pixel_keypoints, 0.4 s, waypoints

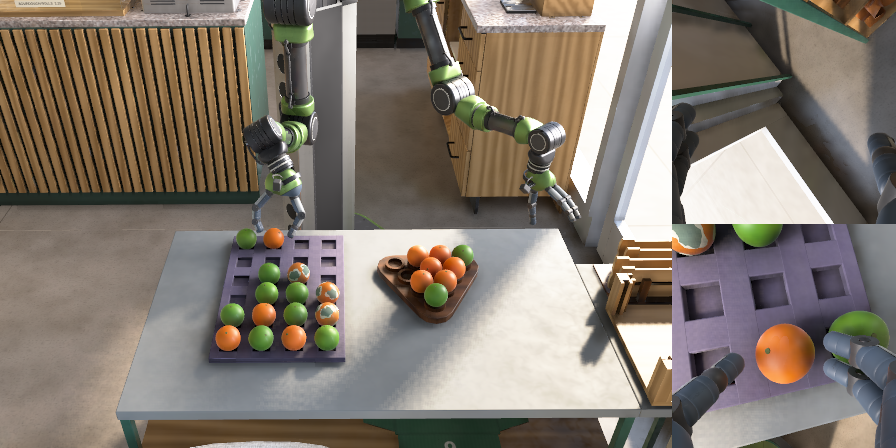R -150 13 1628, -18 98 11, -98 -18 2, 61, tips 0 -40 146, 12 38 147, -12 38 147. L 609 -18 1848, 36 92 12, -50 8 86, 126, tips 0 75 145, 12 -74 147, -12 -74 147. Camera 1781, -1 -81 -59

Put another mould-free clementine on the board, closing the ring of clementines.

R447438503453514502424506502t500502500i500498500m500498500 L700430500
